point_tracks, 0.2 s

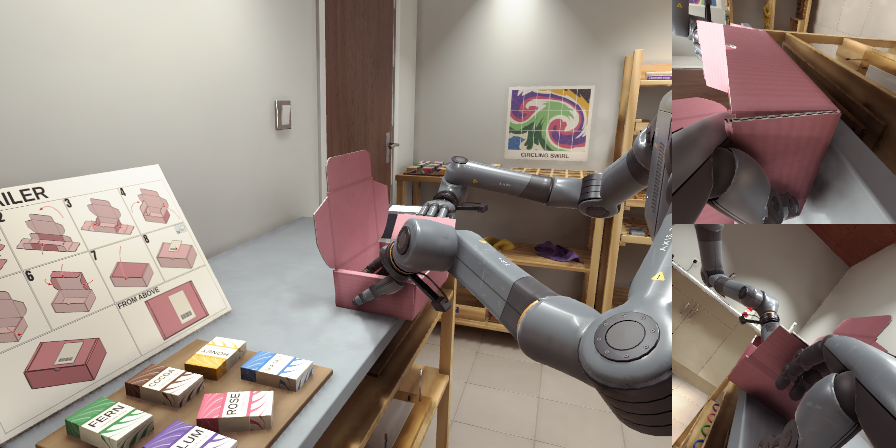R 236 43 1210, -28 89 -36, -37 -44 -82, 48, tips 17 15 124, 27 79 125, 6 79 124, -15 79 121. L 52 135 938, -68 59 44, -39 22 -90, 4, tips 13 -32 124, 24 -52 122, 6 -54 122, -13 -54 120. Base. Camera 1240, -1 -97 -24
0: (445.0, 196.8, 1.253)
1: (437.5, 246.8, 1.238)
2: (431.6, 234.9, 1.182)
3: (0.017, 0.015, 0.124)
4: (0.027, 0.079, 0.125)
5: (0.006, 0.079, 0.124)
6: (-0.015, 0.079, 0.121)
10: (411.9, 260.1, 0.886)
11: (361.1, 299.1, 0.927)
12: (365.6, 294.5, 0.949)
13: (0.013, -0.032, 0.124)
14: (0.024, -0.052, 0.122)
15: (0.006, -0.054, 0.122)
16: (-0.013, -0.054, 0.120)
base: (0.000, 0.000, 0.000)

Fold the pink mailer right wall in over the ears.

0: (446.4, 192.4, 1.239)
1: (437.7, 242.7, 1.225)
2: (430.4, 230.1, 1.171)
5: (0.006, 0.080, 0.124)
10: (412.3, 264.9, 0.887)
11: (362.1, 303.3, 0.931)
12: (365.7, 299.4, 0.948)
13: (0.021, -0.057, 0.115)
14: (0.023, -0.043, 0.118)
15: (0.006, -0.052, 0.121)
16: (-0.013, -0.050, 0.118)
